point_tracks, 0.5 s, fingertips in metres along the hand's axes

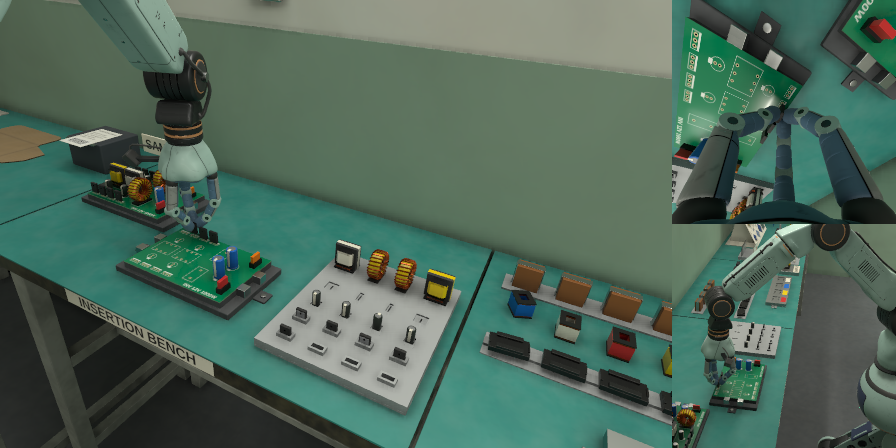R -253 -7 794, -5 87 50, 46 -42 78, 2, tips 0 -13 146, 6 4 146, -6 3 146. Base. Camera 432, 6 -87 -48
0: (185.8, 155.9, 0.734)
1: (189.2, 221.7, 0.785)
2: (197.9, 216.6, 0.802)
3 thumb: (0.000, -0.013, 0.146)
4 index: (0.006, 0.004, 0.146)
5 middle: (-0.006, 0.003, 0.146)
base: (0.000, 0.000, 0.000)

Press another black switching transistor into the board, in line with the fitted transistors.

0: (186.1, 158.6, 0.736)
1: (189.9, 223.8, 0.788)
2: (197.8, 219.1, 0.804)
3 thumb: (0.000, 0.000, 0.139)
4 index: (-0.010, -0.005, 0.135)
5 middle: (0.010, -0.006, 0.135)
